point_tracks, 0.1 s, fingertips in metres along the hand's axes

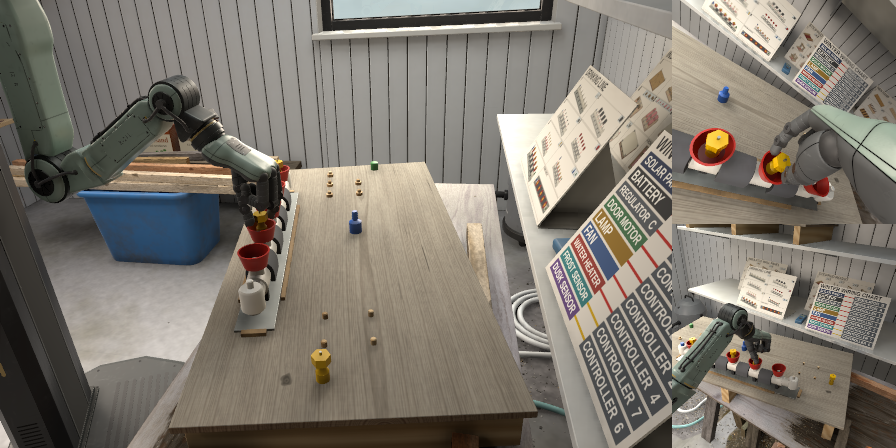R -147 -19 995, 7 90 44, 96 5 -26, 1, tips 1 41 149, 38 69 150, 8 54 81, -14 51 73. Base. Camera 1264, -7 -90 -44
0: (250.5, 154.0, 0.943)
1: (254.1, 212.9, 0.998)
2: (264.2, 213.5, 0.992)
3 thumb: (0.001, 0.041, 0.149)
4 index: (0.038, 0.069, 0.150)
5 middle: (0.008, 0.054, 0.081)
6 ring: (-0.014, 0.051, 0.073)
base: (0.000, 0.000, 0.000)

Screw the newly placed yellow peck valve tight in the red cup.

0: (250.4, 154.0, 0.942)
1: (254.3, 212.9, 0.997)
2: (263.9, 213.4, 0.992)
3 thumb: (0.010, 0.049, 0.148)
4 index: (0.032, 0.061, 0.148)
5 middle: (0.008, 0.054, 0.082)
6 ring: (-0.014, 0.051, 0.074)
